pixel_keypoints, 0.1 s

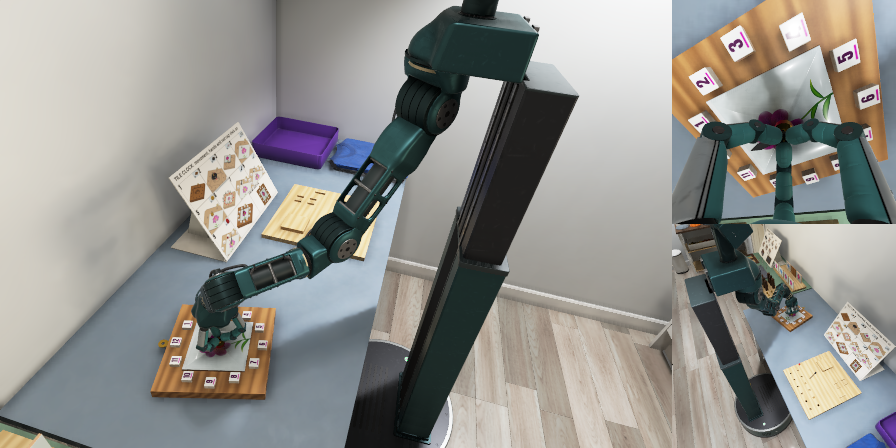R -278 275 950, -9 79 60, 60 53 -60, 7, tips 0 -12 136, 10 6 136, -11 6 137. Base. Camera 857, 9 -80 -60

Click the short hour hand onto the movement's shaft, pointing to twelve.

R379623503382668500386677505t500510492i486493489m516489485 B500500500
